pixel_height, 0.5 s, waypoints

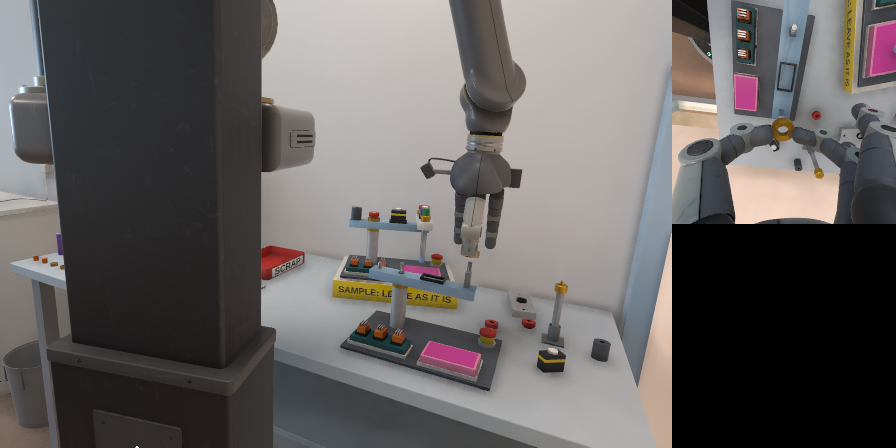R 252 198 729, -1 100 3, 38 -2 93, 21, tips 0 -25 158, 30 97 175, 0 20 161, -30 96 176. Base. Camera 385, 1 21 98, 100 -4 0

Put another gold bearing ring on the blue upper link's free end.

R470256175500500500486t500506497i500498501m500493497r500498500 B499500500
